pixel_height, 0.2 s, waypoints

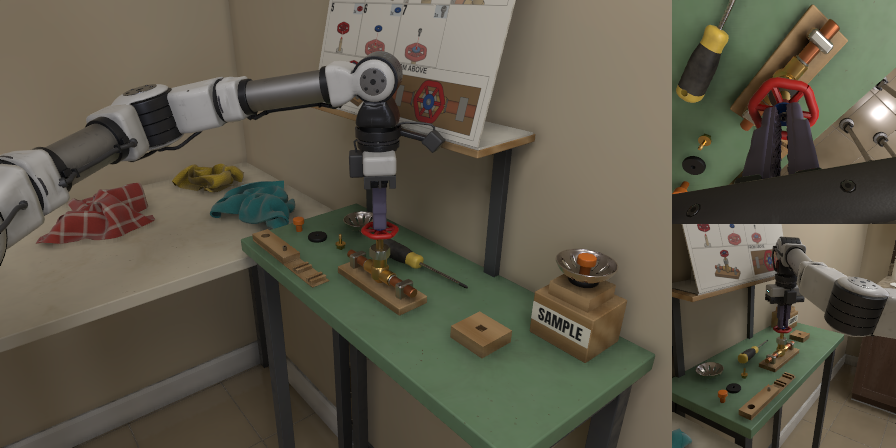R 55 357 775, 1 100 0, -4 0 -100, 7. Camera 485, -2 42 91, 100 4 0

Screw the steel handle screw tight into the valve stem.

R379218128500499500514
